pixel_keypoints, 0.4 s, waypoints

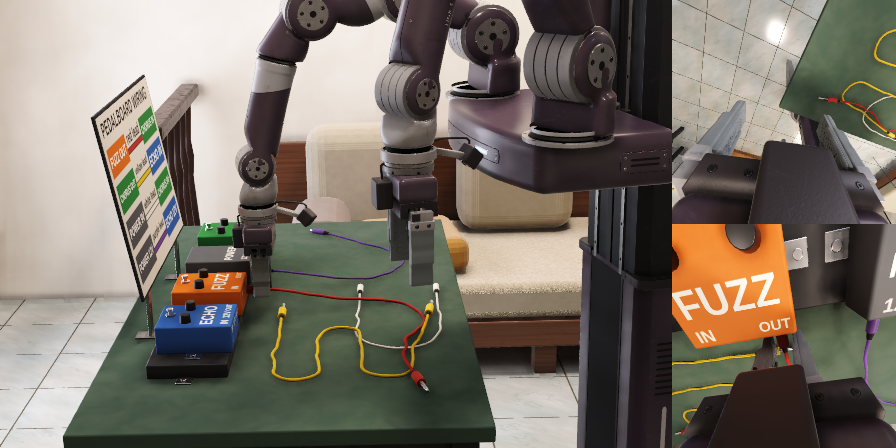R -130 112 1957, 4 96 28, 2 -28 96, 23. L 96 50 1423, 3 96 28, -20 -27 94, 94. Base. Camera 703, -3 -96 -28

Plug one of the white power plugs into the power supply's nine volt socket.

R433454497432559496439545498 L571422500 B500500500
